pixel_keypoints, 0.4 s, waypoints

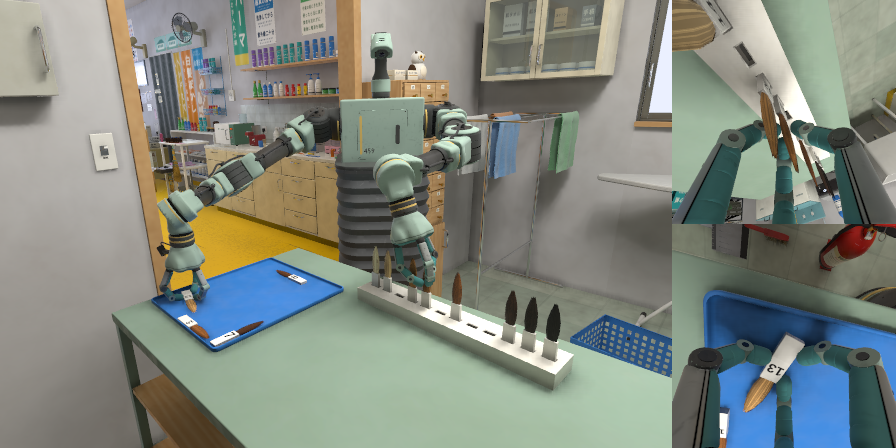R -377 191 1070, 2 95 31, 88 -17 44, 31, tips 0 -23 133, 20 12 133, -20 12 132. L 195 120 901, 30 95 4, 72 -25 65, 12, tips 0 17 147, 11 -6 146, -11 -6 146. Base. Camera 487, -3 -96 -29

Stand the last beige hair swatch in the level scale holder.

R348545501347612502364607499t500502498i496497498m503498498 L572491495595563502580575486t500508500i510494501m489493500 B500500500
